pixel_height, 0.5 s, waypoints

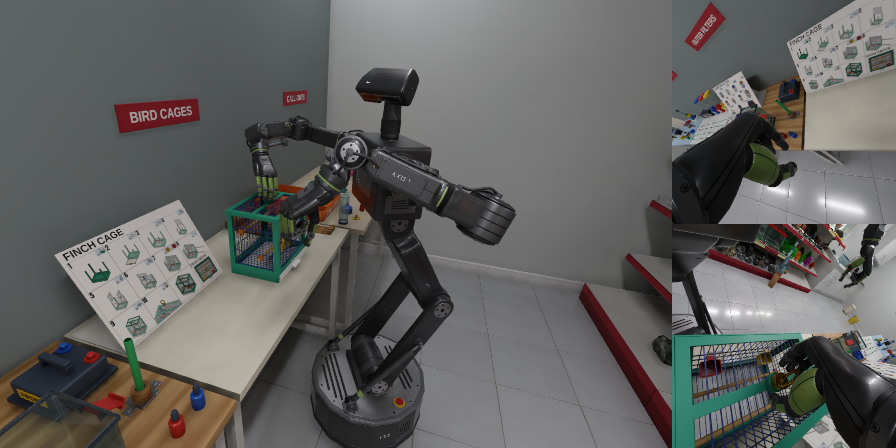R -223 410 1155, -5 100 0, 48 2 -88, 43, tips 15 18 124, 21 76 126, 4 75 125, -13 77 121, -27 78 109. L -66 339 658, 1 100 0, 98 -1 22, 10, tips 15 -29 125, 15 -64 126, 6 -43 74, -9 -40 66, -22 -39 60. Base. Camera 691, 2 41 91, 100 -5 0

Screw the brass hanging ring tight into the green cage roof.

R268193282500500500488t500511499i500494499m500497500r500497500l500497500 L298240353500500500499t500501500i500500500m500500500r500500500l500500500 B500500500
